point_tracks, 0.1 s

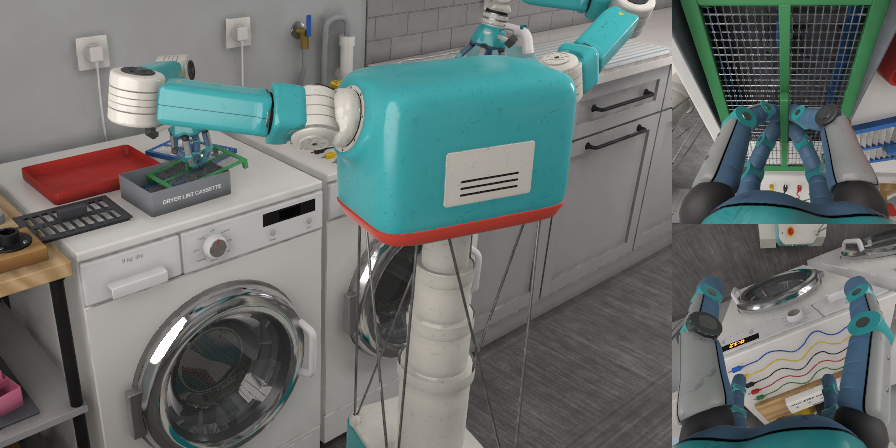R 345 -354 1824, -20 91 35, -90 -32 29, 126, tips 0 -72 124, 72 0 123, 0 72 123, -72 0 123. L -314 -139 1691, 11 85 52, -99 6 10, 8, tips 0 12 122, 10 0 123, 0 -10 123, -12 0 123. Base. Camera 674, 1 -90 -43
0: (491.3, 27.0, 1.781)
1: (506.8, 84.7, 1.803)
2: (448.9, 69.1, 1.845)
3: (0.000, -0.072, 0.124)
4: (0.072, 0.000, 0.123)
5: (0.000, 0.072, 0.123)
6: (-0.072, 0.000, 0.123)
10: (183.7, 111.4, 1.628)
11: (188.8, 161.3, 1.692)
12: (201.0, 160.4, 1.689)
13: (0.000, 0.012, 0.122)
14: (0.010, 0.000, 0.123)
15: (0.000, -0.010, 0.123)
16: (-0.012, 0.000, 0.123)
base: (0.000, 0.000, 0.000)

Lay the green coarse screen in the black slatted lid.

0: (491.2, 27.0, 1.782)
1: (506.7, 84.7, 1.803)
2: (448.9, 69.1, 1.845)
6: (-0.072, 0.000, 0.124)
10: (187.1, 103.6, 1.627)
11: (190.9, 154.6, 1.687)
12: (199.7, 154.3, 1.685)
13: (0.000, -0.007, 0.110)
14: (-0.017, 0.000, 0.102)
15: (0.000, 0.018, 0.103)
16: (0.014, 0.000, 0.103)
